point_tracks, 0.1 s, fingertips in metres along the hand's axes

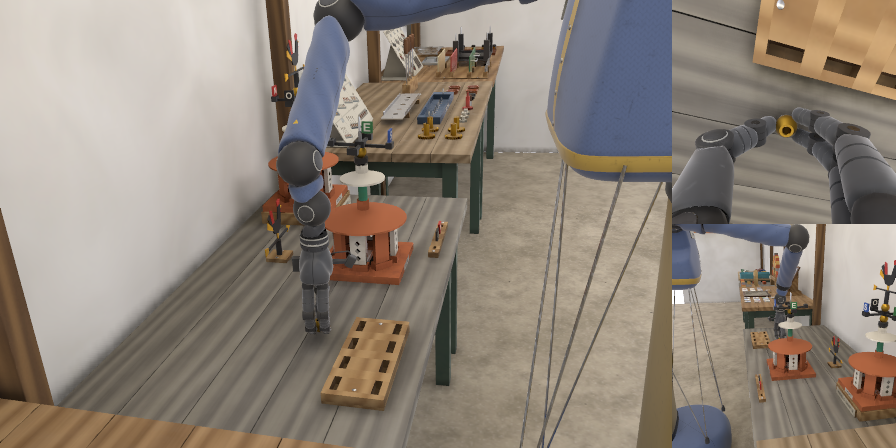R -34 210 1454, 5 92 38, -9 38 -92, 19, tips 0 -21 176, 15 20 178, -15 22 178. Base. Camera 784, -6 -92 -38
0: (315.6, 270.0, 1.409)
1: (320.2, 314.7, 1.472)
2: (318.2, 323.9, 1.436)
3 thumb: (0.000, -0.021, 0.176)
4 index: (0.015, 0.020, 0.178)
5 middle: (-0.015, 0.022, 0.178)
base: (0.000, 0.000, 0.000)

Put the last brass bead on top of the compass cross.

0: (316.8, 246.4, 1.409)
1: (320.8, 293.8, 1.466)
2: (320.0, 299.2, 1.443)
3 thumb: (0.000, -0.010, 0.172)
4 index: (0.015, 0.012, 0.175)
5 middle: (-0.015, 0.014, 0.176)
